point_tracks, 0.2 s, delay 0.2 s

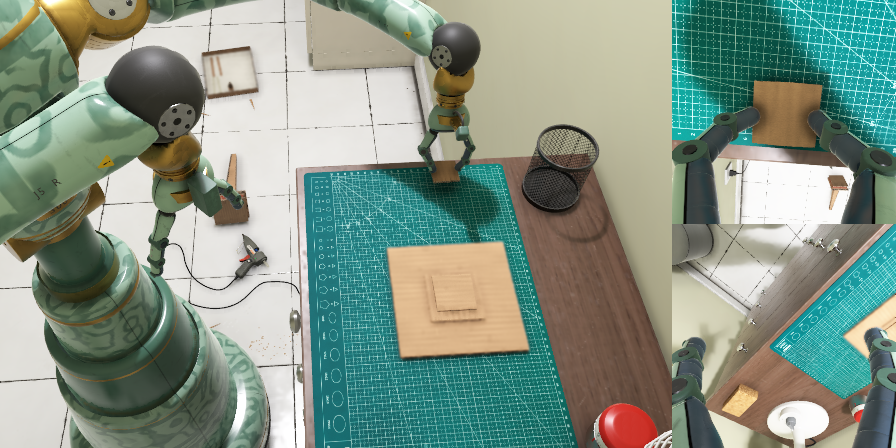R -127 9 603, 0 58 82, 66 -61 43, 83, tips 0 -50 96, 0 49 97. L 157 -83 941, 4 82 57, -100 8 -5, 26, tips 0 18 96, 0 -18 96. Camera 763, 0 -58 -82
0: (170.2, 144.3, 0.505)
1: (153.3, 268.5, 0.580)
2: (237.9, 198.8, 0.625)
3: (0.000, -0.050, 0.096)
4: (0.000, 0.049, 0.097)
10: (450.2, 86.4, 0.872)
11: (429.1, 166.2, 0.940)
12: (460.5, 163.7, 0.942)
13: (0.000, 0.018, 0.096)
14: (0.000, -0.018, 0.096)

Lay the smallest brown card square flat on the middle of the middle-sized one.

0: (170.0, 144.0, 0.505)
1: (153.3, 268.2, 0.581)
2: (237.9, 198.5, 0.625)
10: (451.8, 93.7, 0.858)
11: (435.4, 173.8, 0.926)
12: (457.1, 172.1, 0.928)
13: (0.000, 0.015, 0.095)
14: (0.000, -0.014, 0.096)
